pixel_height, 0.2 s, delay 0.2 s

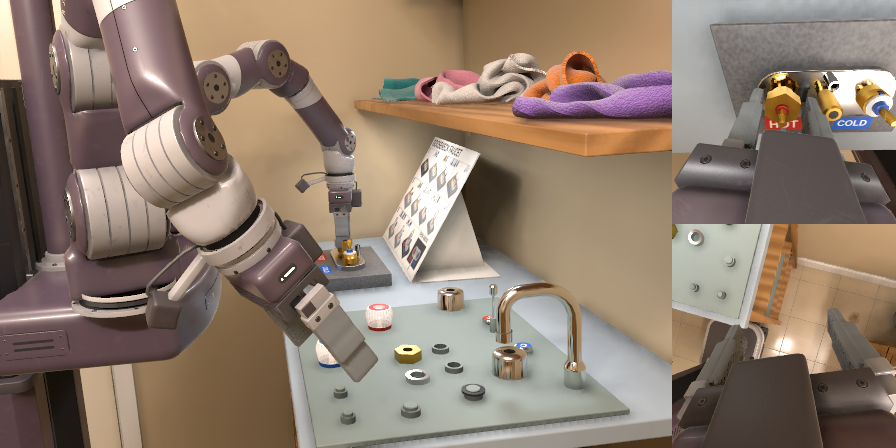R -21 237 578, 47 83 29, 53 -1 -85, 94. L -3 356 1479, 0 100 -1, -8 -1 -100, 46. Base. Camera 423, -1 21 98, 100 6 0

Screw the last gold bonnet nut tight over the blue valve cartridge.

R327342187 L341219115500488500500 B500500500
